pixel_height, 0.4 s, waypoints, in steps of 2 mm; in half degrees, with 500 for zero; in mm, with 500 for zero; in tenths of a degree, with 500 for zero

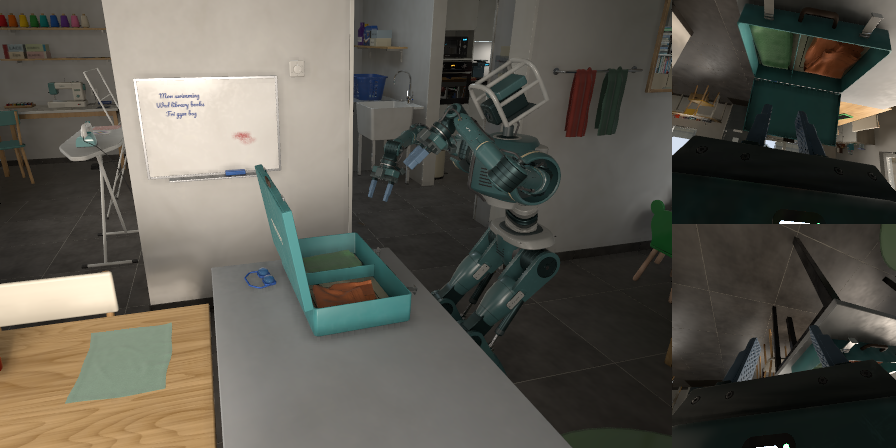R 174 616 1901, -30 90 -31, 72 0 -69, 70. L 238 379 1521, -69 71 -14, 19 0 -98, 34. Base. Camera 1550, 0 36 93, 100 0 0

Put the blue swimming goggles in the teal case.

R377196467 L409162585 B509468528
